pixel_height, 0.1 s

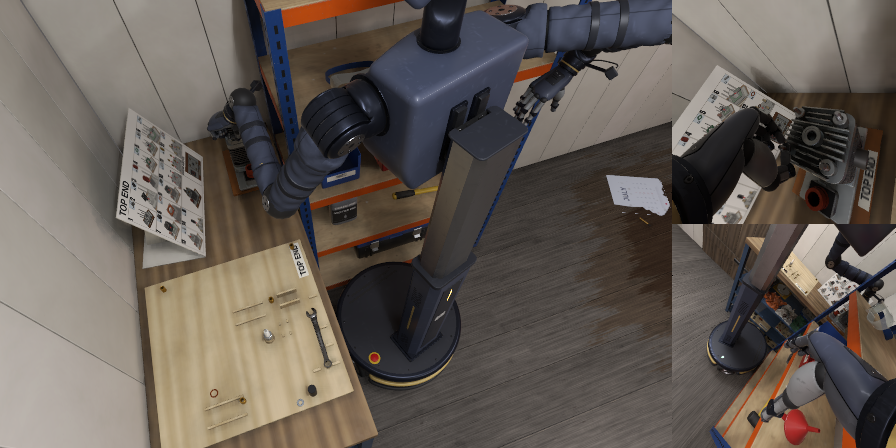R 569 894 964, 0 100 0, -88 0 -48, 96, tips 15 -12 123, 21 106 124, 4 106 125, -13 107 122, -28 104 102. L -375 967 976, -1 100 0, 91 1 -40, 6, tips 17 -31 107, 18 -59 108, 7 -44 68, -10 -42 60, -21 -40 55. Base. Camera 1135, -3 83 55, 100 4 0

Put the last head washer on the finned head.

R538114242t500500500i500500500m500500500r500500500 L229138168500500500502t500502500i500498500m500500500r500500500l500500500 B500500500
